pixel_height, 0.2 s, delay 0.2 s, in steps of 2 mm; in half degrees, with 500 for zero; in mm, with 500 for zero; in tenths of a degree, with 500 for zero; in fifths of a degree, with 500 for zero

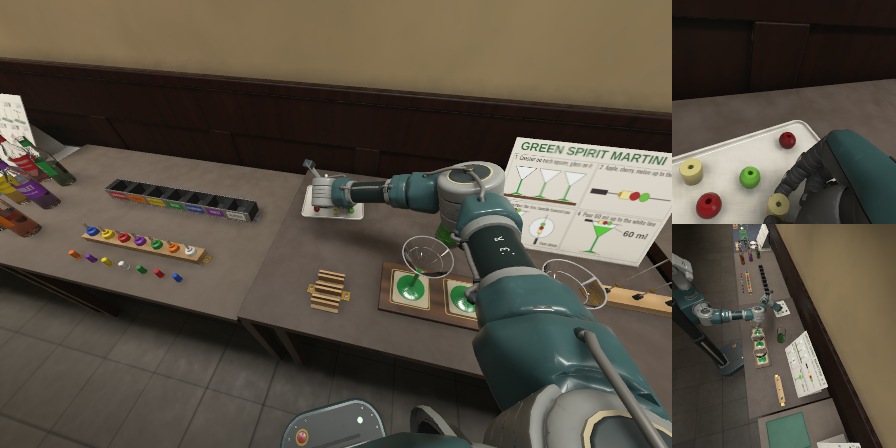R -1 573 586, -25 90 34, 80 0 60, 6, tips 16 32 124, 16 62 125, 6 44 71, -10 40 63, -21 39 57. Base. Head -13 49. Camera 1413, 0 76 65, 100 0 0

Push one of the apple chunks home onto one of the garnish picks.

R335201422500500500494t501511497i501489497m500500495r500500495l500501497 B500500500 E500500
